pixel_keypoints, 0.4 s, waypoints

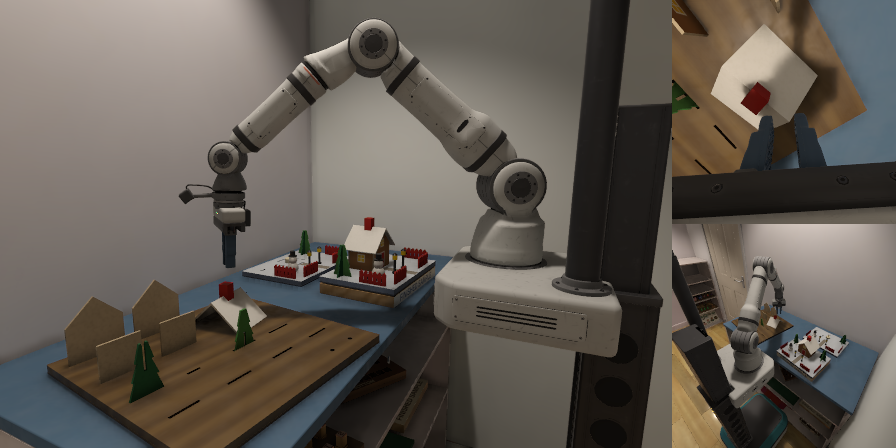R -236 81 929, -3 99 16, -43 -16 89, 20. Base. Camera 387, 0 -98 -17

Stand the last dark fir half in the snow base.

R356490323363588326355581326
